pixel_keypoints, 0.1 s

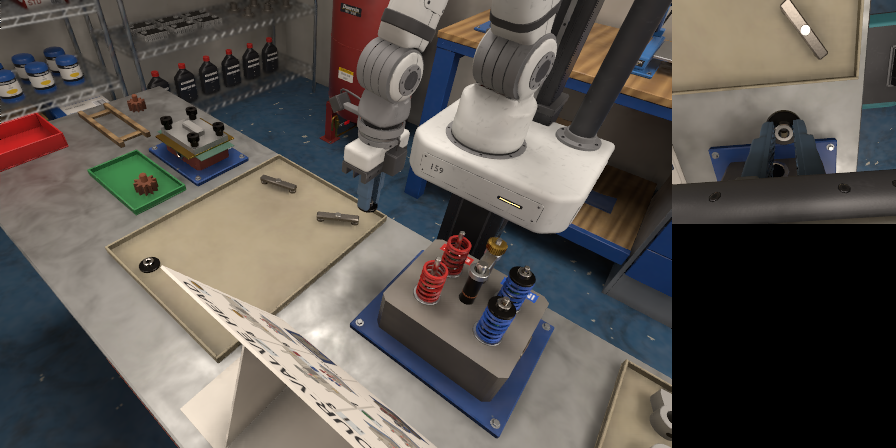R 57 -44 684, -7 73 68, 65 -49 58, 17. Base. Camera 570, 6 -73 -68

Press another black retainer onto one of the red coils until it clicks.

R565380410549482427556474414
